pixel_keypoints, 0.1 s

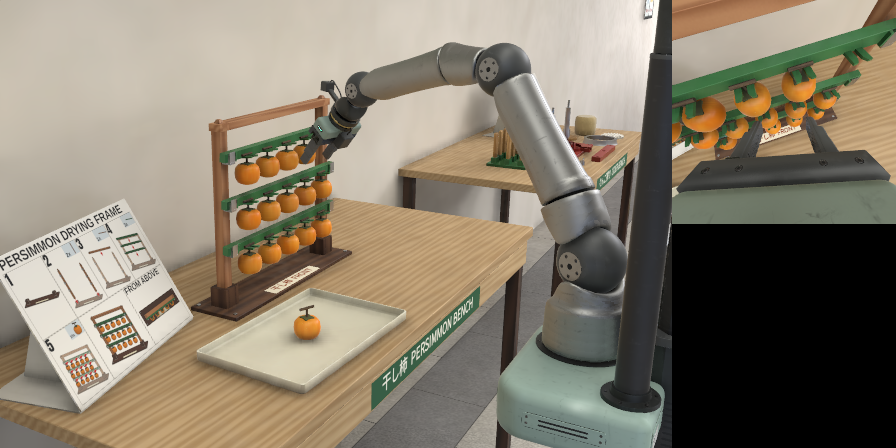R -45 -161 1868, -46 59 66, 70 -21 68, 62. Base. Camera 714, 0 -96 -29

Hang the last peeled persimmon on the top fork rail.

R506370478469425481495416480 B500500500
